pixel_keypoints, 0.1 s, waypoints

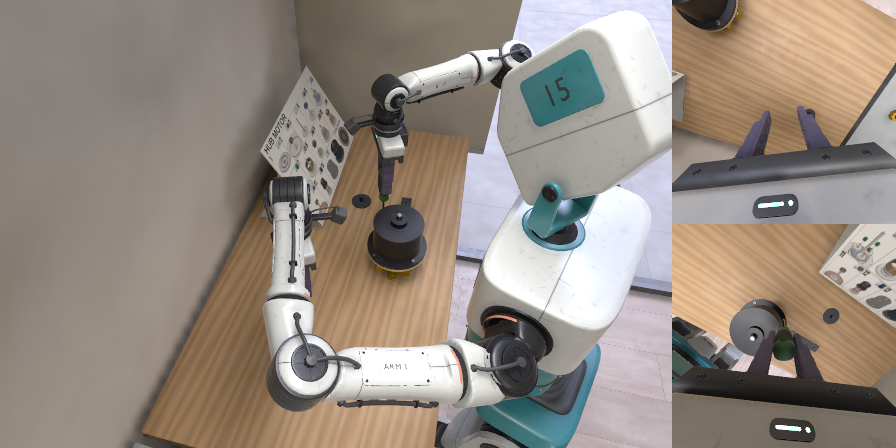R 120 -99 1168, 4 66 75, -15 -74 66, 32. L -70 121 995, 4 66 75, 26 72 -64, 50. Base. Camera 1052, -4 -66 -75

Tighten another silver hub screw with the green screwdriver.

R549383501546444511549436491 L459531501470604501462565501 B500500500
